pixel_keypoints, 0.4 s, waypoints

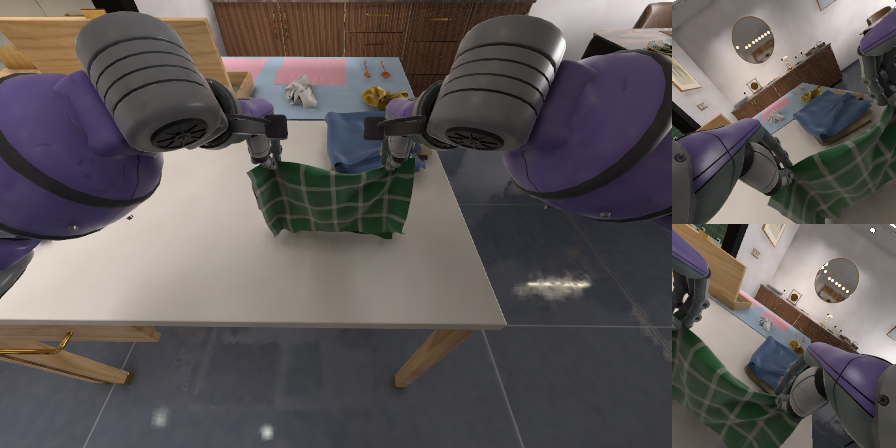R 86 -98 411, -4 47 88, -5 -88 47, 0, tips 16 43 122, 22 55 125, 4 54 124, -12 51 121. L -103 -97 410, 5 47 88, -5 88 -47, 0, tips 17 -44 122, 22 -58 125, 4 -57 124, -12 -54 122. Base. Head 0 50. Camera 1249, 0 -64 -77

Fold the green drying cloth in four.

R575304499553414500551400500t501512495i499491496m500498499r500501500 L406303500t499492496i499508497m500503499r500500500 B498492500 E501499
